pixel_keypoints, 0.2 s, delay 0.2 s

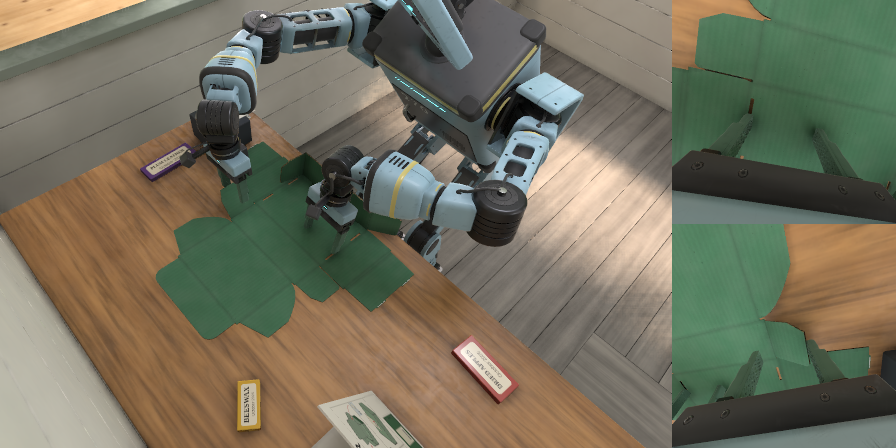R -239 -82 1134, 0 64 77, -68 -56 46, 62. L -33 27 1123, -23 69 68, -68 -62 39, 83. Base. Camera 939, 7 -59 -81

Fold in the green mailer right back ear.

R397393473416465474397440474 L496469515470501516501545513 B500500500
